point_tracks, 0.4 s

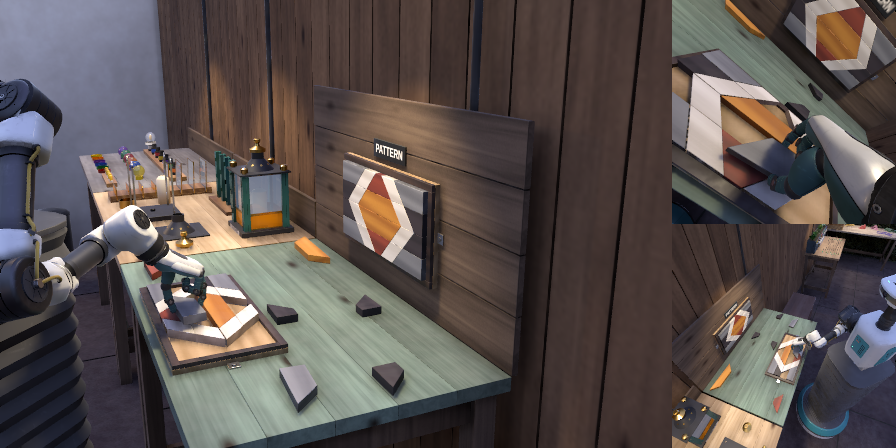R -321 172 1457, 3 96 29, 88 -17 45, 29, tips 16 16 125, 16 75 125, 7 45 62, -10 43 56, -22 42 51. Base. Camera 622, -1 -96 -27
0: (181.0, 250.2, 1.423)
1: (175.4, 305.2, 1.447)
2: (197.4, 300.2, 1.468)
3: (0.016, 0.016, 0.125)
4: (0.016, 0.075, 0.125)
5: (0.007, 0.045, 0.062)
6: (-0.010, 0.043, 0.056)
7: (-0.022, 0.042, 0.051)
base: (0.000, 0.000, 0.000)

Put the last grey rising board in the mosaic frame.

0: (181.2, 250.3, 1.422)
1: (179.1, 304.6, 1.449)
2: (194.2, 301.2, 1.464)
3: (0.018, 0.039, 0.120)
4: (0.018, 0.052, 0.119)
5: (0.007, 0.045, 0.063)
7: (-0.022, 0.042, 0.050)
base: (-0.050, -0.035, -0.071)
